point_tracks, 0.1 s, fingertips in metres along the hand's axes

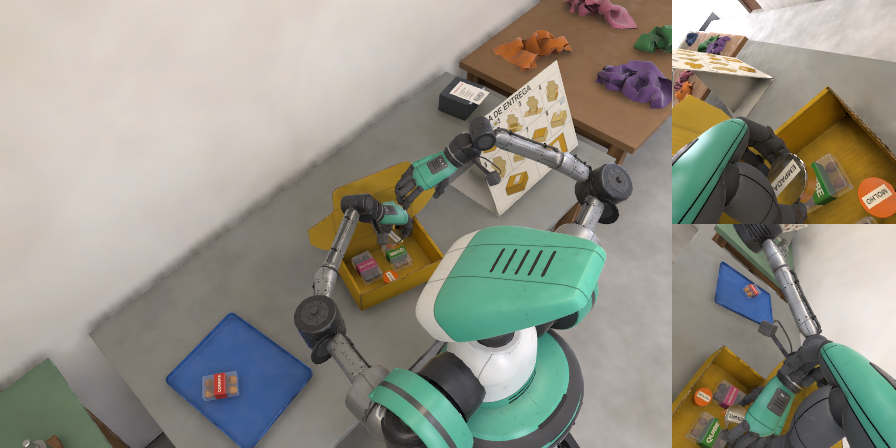R 205 -59 1385, -13 50 86, -91 28 -30, 73, tips 15 2 124, 21 91 125, 4 91 126, -13 91 122, -27 93 108. L 159 35 1564, 3 56 83, -91 36 -21, 48, tips 14 -14 124, 21 -77 126, 4 -76 126, -13 -71 122, -27 -72 109. Base. Camera 1378, -7 -62 -78
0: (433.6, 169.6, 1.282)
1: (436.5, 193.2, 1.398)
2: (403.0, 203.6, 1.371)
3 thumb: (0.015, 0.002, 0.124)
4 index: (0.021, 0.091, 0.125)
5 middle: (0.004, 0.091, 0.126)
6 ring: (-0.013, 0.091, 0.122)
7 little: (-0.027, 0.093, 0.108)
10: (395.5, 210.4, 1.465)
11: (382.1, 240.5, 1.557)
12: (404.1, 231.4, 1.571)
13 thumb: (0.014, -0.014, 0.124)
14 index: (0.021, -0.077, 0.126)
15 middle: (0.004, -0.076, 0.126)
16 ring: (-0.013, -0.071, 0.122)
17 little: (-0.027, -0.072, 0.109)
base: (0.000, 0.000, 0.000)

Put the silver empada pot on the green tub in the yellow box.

0: (433.7, 169.8, 1.281)
1: (436.5, 193.4, 1.398)
2: (403.0, 203.7, 1.370)
3 thumb: (0.015, 0.003, 0.124)
10: (398.0, 208.1, 1.472)
11: (386.7, 236.9, 1.566)
12: (403.7, 229.7, 1.578)
13 thumb: (0.014, -0.021, 0.124)
14 index: (0.021, -0.074, 0.125)
15 middle: (0.004, -0.072, 0.125)
